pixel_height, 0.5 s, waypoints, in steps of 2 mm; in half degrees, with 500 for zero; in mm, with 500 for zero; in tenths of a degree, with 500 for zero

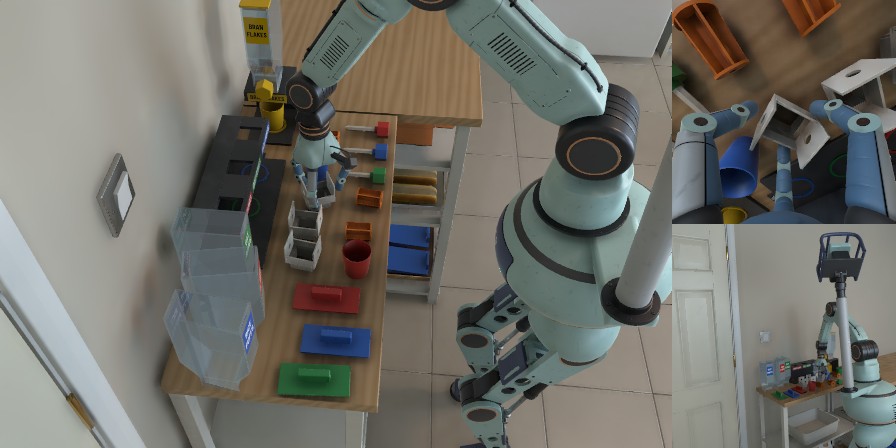R -43 1017 950, 3 99 -10, -94 0 -33, 67, tips 0 -41 146, 36 21 147, -36 21 147. Base. Camera 1878, -1 76 64, 100 1 0

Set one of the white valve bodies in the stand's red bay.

R318189431500500500488t500508501i497498500m504498500 B500500500
